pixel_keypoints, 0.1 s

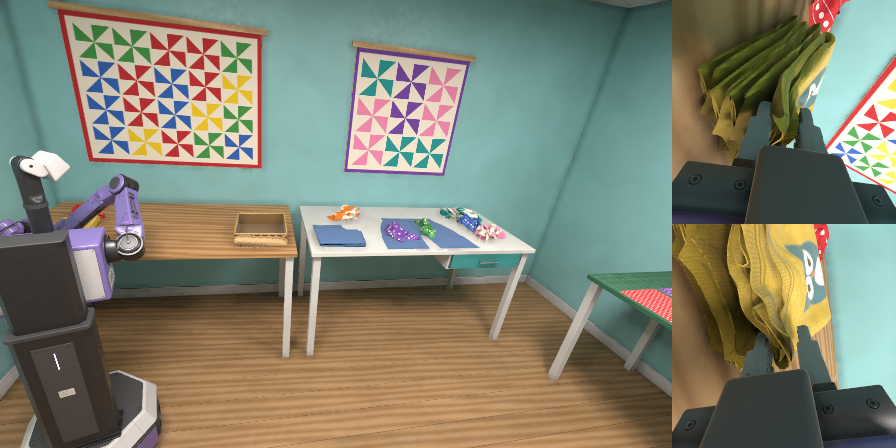R -1298 27 1638, -45 2 89, 1 -100 3, 28. L -1419 25 1615, 10 2 99, 2 -100 2, 28. Base. Camera 881, 9 -91 -39

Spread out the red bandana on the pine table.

R236508490242516491243501491 L190508490215501491215515491
